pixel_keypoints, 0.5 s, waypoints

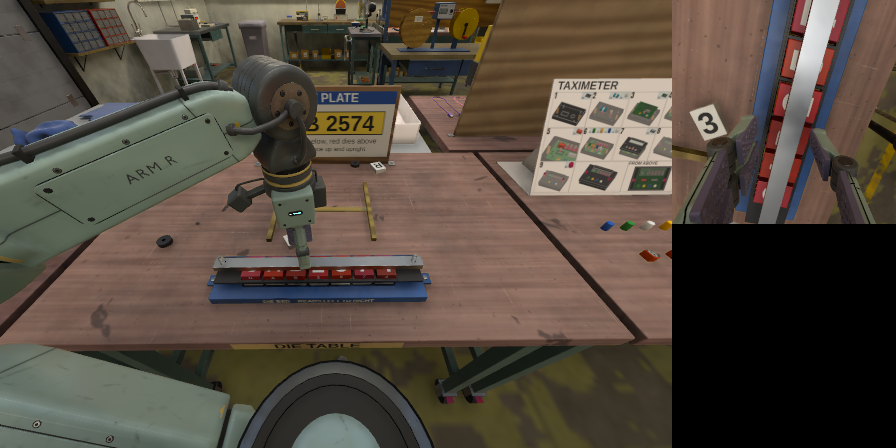R -61 42 415, 1 71 71, 23 69 -69, 49. Base. Head 0 45. Camera 421, 0 -71 -71

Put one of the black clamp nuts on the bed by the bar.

R367432575379502530406519596 B500500500
